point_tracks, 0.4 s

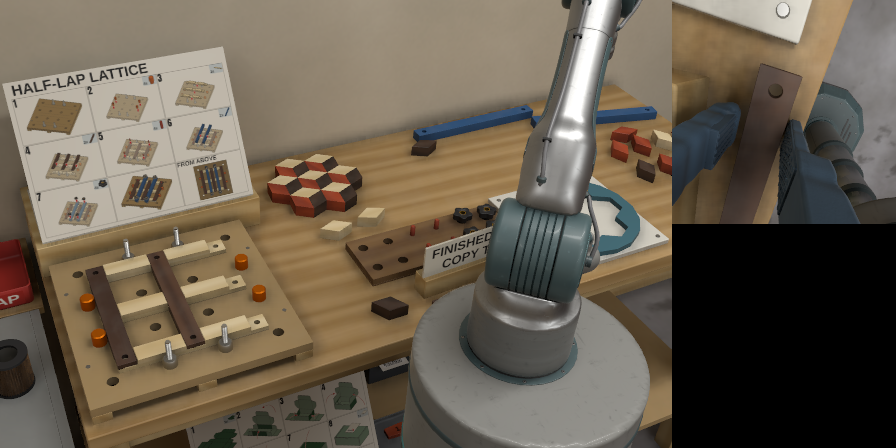R 383 113 1618, -3 80 60, 42 55 -72, 39. Base. Camera 1077, 2 -80 -60
0: (546.2, 232.2, 1.545)
1: (526.1, 272.7, 1.639)
2: (544.4, 291.3, 1.596)
base: (0.000, 0.000, 0.000)

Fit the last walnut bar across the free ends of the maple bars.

0: (545.2, 233.3, 1.550)
1: (525.1, 273.5, 1.643)
2: (543.3, 292.2, 1.601)
